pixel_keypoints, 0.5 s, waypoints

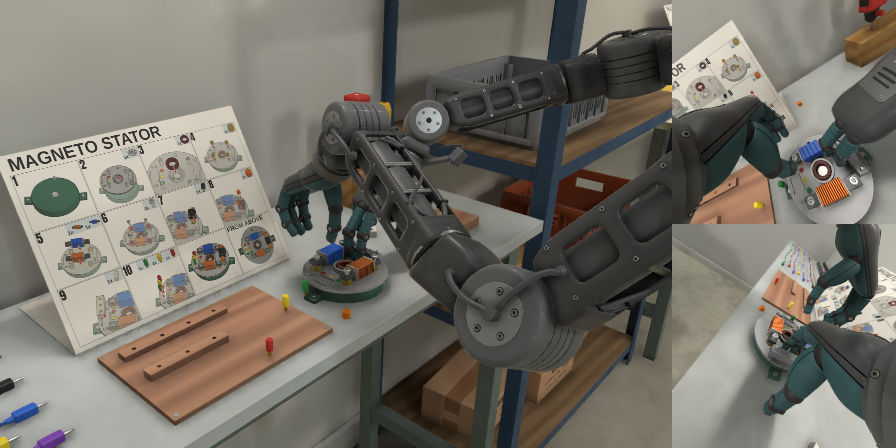R 74 37 1112, -2 91 40, -79 23 -57, 87, tips 15 -4 125, 24 97 125, 6 99 126, -10 40 66. L -29 8 1034, 5 88 47, 73 28 -62, 41, tips 15 -19 124, 21 -75 125, 4 -74 125, -12 -75 121. Base. Camera 529, 1 -91 -41

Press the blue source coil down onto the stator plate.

R545437498566523500517548497t500500500m501503499r500500500 L475403499497517497466498502t500513502i498485502m500515489r501513492
